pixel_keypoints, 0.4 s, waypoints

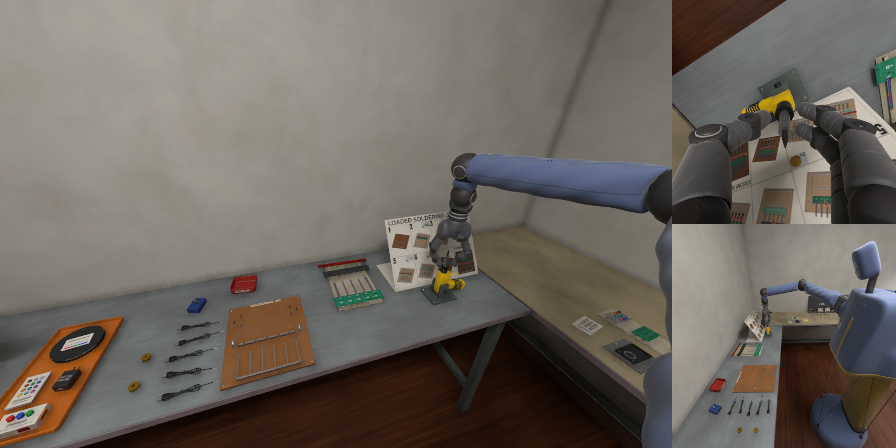R 419 138 932, 0 89 46, -97 -11 22, 33, tips 0 -29 177, 15 27 178, -15 27 178. Base. Head -16 27. Camera 1523, 0 -89 -46

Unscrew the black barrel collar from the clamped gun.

R615516505615564485601551525t500500500i500500500m500500500 B500500500
